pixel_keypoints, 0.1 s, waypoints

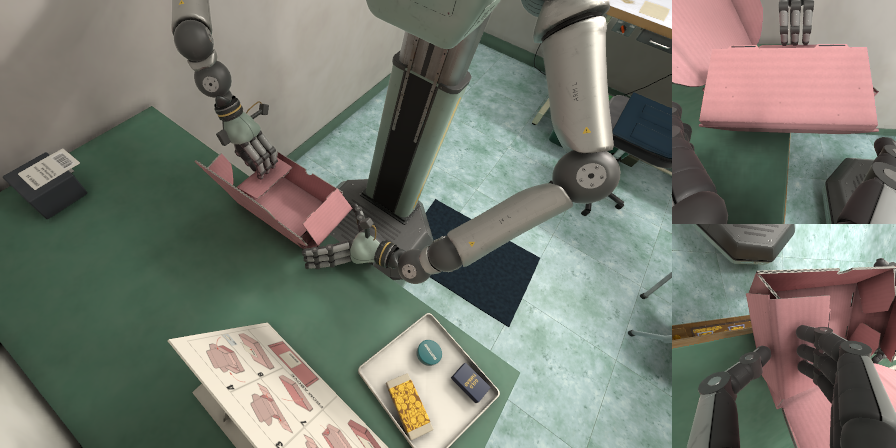R -197 -147 936, 29 71 63, 76 23 -61, 28, tips 0 -24 145, 23 22 147, 0 22 147, -23 23 147. L -19 14 909, -83 -34 44, 55 -62 56, 126, tips 0 102 125, 23 -103 128, 0 -101 130, -23 -103 128. Base. Camera 1577, 7 -54 -84

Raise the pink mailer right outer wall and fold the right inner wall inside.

R402356508418414506428418512t500499500i500501501m500499501r500492498 L530533501505480502472535502t500500500i500501500m500498499r500500500 B500500501
